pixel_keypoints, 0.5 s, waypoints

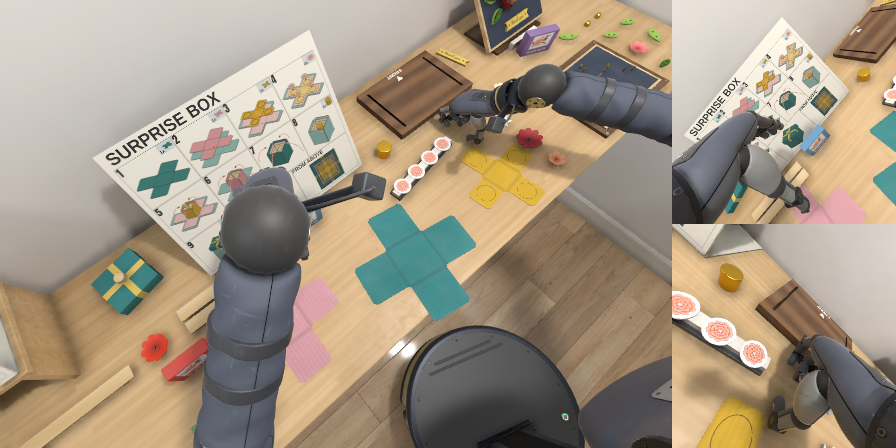R 294 -220 790, 6 41 91, -73 -60 32, 31, tips 16 15 107, 16 78 108, 6 44 75, -10 40 66, -21 39 60. L -68 -9 489, 6 41 91, 36 84 -40, 96, tips 15 12 123, 21 -106 124, 4 -106 125, -13 -107 122, -28 -104 102. Base. Camera 653, -6 -41 -91

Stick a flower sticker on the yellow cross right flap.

R622316443618383449596364453t500500500i500500500m500500500r500500500l501500500 L435425499
